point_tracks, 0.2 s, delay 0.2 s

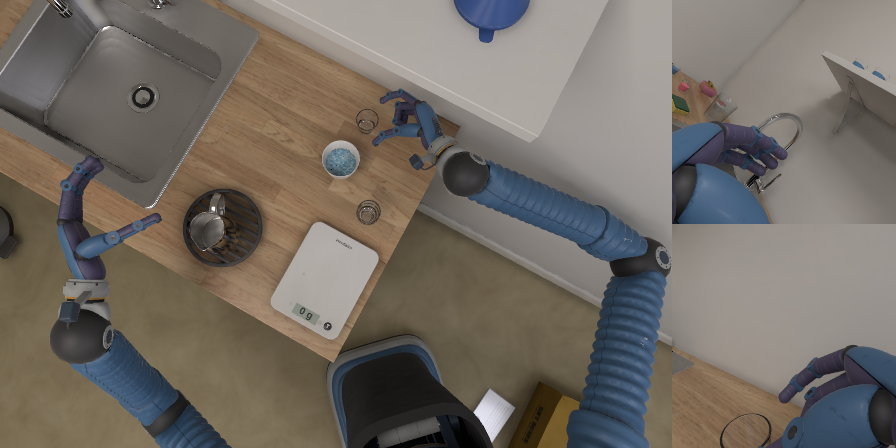R 101 -227 1011, -75 -15 65, 17 -99 -4, 51, tips 15 -5 142, 15 88 142, 7 34 81, -9 31 71. L -339 -51 725, 64 -76 8, 77 64 -7, 116, tips 15 27 139, 23 -111 142, 6 -111 142, -11 -111 137. Camera 1039, 0 -14 -99
0: (428.1, 120.8, 0.934)
1: (377.7, 136.4, 1.012)
2: (383.1, 104.7, 1.010)
3: (0.015, -0.005, 0.142)
4: (0.015, 0.088, 0.142)
5: (0.007, 0.034, 0.081)
6: (-0.009, 0.031, 0.071)
10: (69.8, 248.9, 0.715)
11: (153.3, 218.1, 0.720)
12: (90.2, 164.0, 0.730)
13: (0.015, 0.027, 0.139)
14: (0.023, -0.111, 0.142)
15: (0.006, -0.111, 0.142)
16: (-0.011, -0.111, 0.137)

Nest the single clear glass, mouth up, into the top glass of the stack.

0: (414.1, 123.5, 0.952)
1: (366.1, 137.8, 1.032)
2: (371.1, 107.9, 1.029)
3: (0.015, -0.004, 0.142)
4: (0.015, 0.087, 0.142)
5: (0.007, 0.034, 0.080)
6: (-0.009, 0.032, 0.071)
10: (69.8, 249.7, 0.715)
11: (153.4, 218.8, 0.720)
12: (90.2, 164.7, 0.729)
